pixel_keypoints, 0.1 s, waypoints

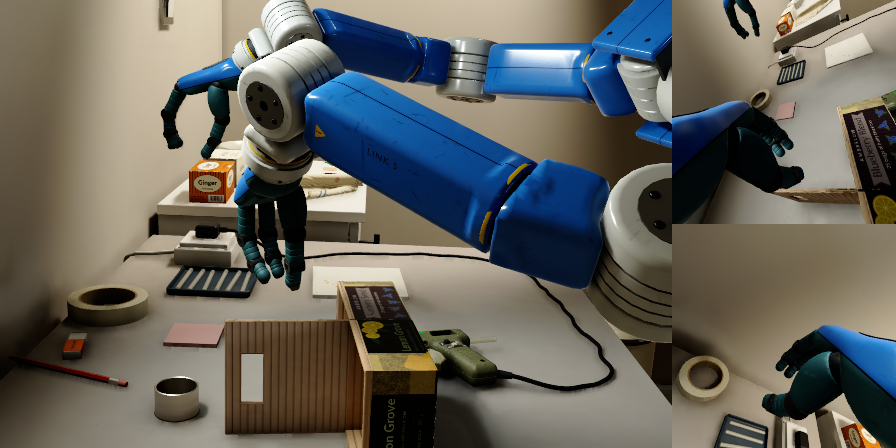R -209 -115 1180, -24 93 26, -93 -30 22, 36, tips 15 21 124, 21 72 126, 4 72 125. L -56 49 840, 13 95 29, 55 18 -82, 26, tips 15 -26 124, 21 -67 126, 4 -68 125. Base. Camera 1167, 3 -97 -24

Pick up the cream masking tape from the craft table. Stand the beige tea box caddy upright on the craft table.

R358285487367416486329404486t500500500i500500500m500500500 L425400496454580491435562499t500501500i500500500m500500500 B500499500
